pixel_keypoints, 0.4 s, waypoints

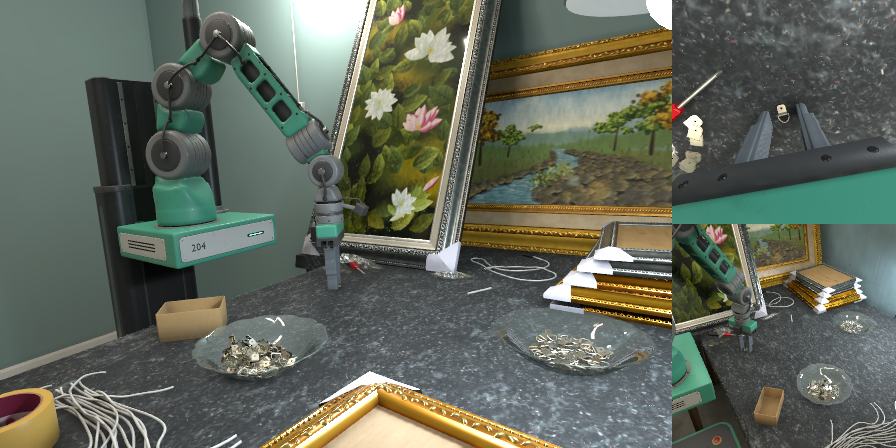R -4 136 1014, 7 99 16, -15 16 -97, 34. Camera 304, -7 -99 -16

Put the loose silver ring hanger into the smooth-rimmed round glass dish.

R494511500498582489496588512
